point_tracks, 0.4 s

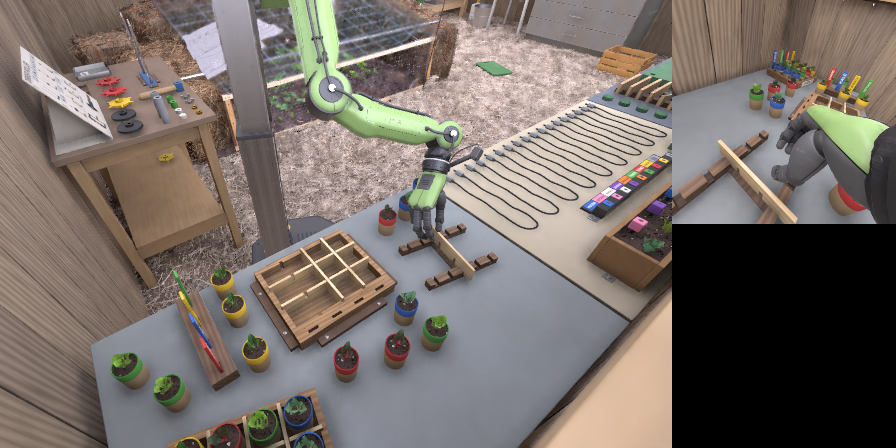R 233 17 816, 23 87 44, -70 46 -54, 26, tips 15 26 124, 24 67 125, 6 67 125, -10 40 66. Base. Camera 1485, -2 -72 -69
0: (426.6, 184.0, 0.764)
1: (437.5, 225.5, 0.829)
2: (427.0, 234.5, 0.804)
3: (0.015, 0.026, 0.124)
4: (0.024, 0.067, 0.125)
5: (0.006, 0.067, 0.125)
6: (-0.010, 0.040, 0.066)
base: (0.000, 0.000, 0.000)

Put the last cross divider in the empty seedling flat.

0: (443.0, 178.0, 0.750)
1: (450.9, 222.8, 0.811)
2: (437.5, 229.9, 0.791)
3: (0.015, 0.027, 0.124)
5: (0.006, 0.068, 0.125)
6: (-0.010, 0.040, 0.065)
